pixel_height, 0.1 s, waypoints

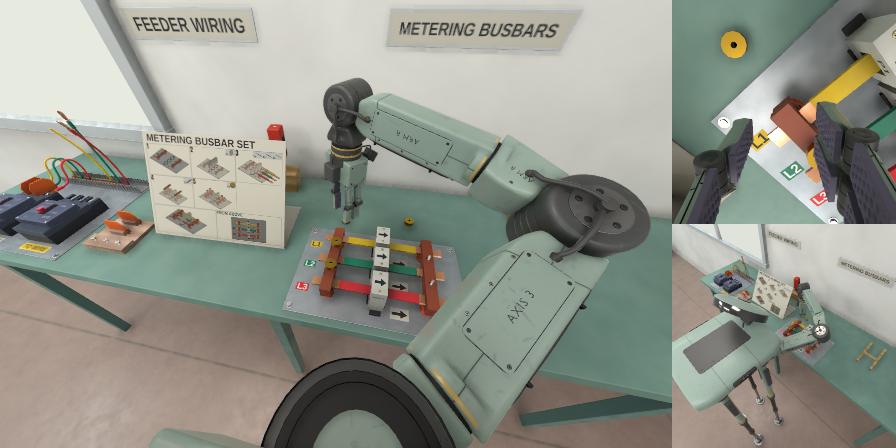R 20 374 434, -1 100 -1, 60 0 -80, 46. Base. Head 12 45. Camera 503, 0 71 71, 100 0 0

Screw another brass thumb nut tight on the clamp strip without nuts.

R346203117501474499501 B500500500 E499500
